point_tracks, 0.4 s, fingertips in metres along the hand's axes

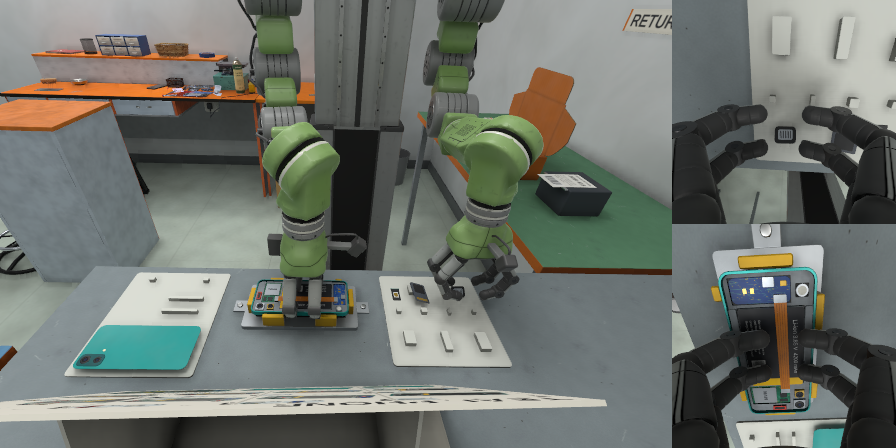R -51 130 536, -3 83 56, -2 56 -83, 23, tips 18 -19 130, 18 20 130, -18 20 130, -18 -20 130. L 228 120 555, 1 87 50, -100 2 -1, 29, tips 18 23 131, 18 -22 131, -18 -23 131, -18 22 130. Base. Camera 440, 3 -82 -57
0: (303.4, 244.1, 0.468)
1: (306.3, 290.6, 0.553)
2: (303.9, 310.1, 0.518)
3 thumb: (0.018, -0.019, 0.130)
4 index: (0.018, 0.020, 0.130)
5 middle: (-0.018, 0.020, 0.130)
6 ring: (-0.018, -0.020, 0.130)
10: (479.7, 233.4, 0.495)
11: (451.0, 291.8, 0.555)
12: (478.6, 291.2, 0.555)
13 thumb: (0.018, 0.023, 0.131)
14 index: (0.018, -0.022, 0.131)
15 middle: (-0.018, -0.023, 0.131)
16 ring: (-0.018, 0.022, 0.130)
base: (0.000, 0.000, 0.000)

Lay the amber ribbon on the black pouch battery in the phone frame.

0: (302.8, 239.8, 0.464)
1: (306.0, 286.4, 0.551)
2: (303.3, 307.3, 0.513)
3 thumb: (0.018, -0.020, 0.131)
4 index: (0.018, 0.022, 0.131)
5 middle: (-0.018, 0.022, 0.131)
6 ring: (-0.018, -0.022, 0.131)
10: (479.8, 233.6, 0.495)
11: (451.0, 292.1, 0.555)
12: (478.7, 291.5, 0.555)
13 thumb: (0.018, 0.022, 0.130)
14 index: (0.018, -0.023, 0.131)
base: (0.000, 0.000, 0.001)
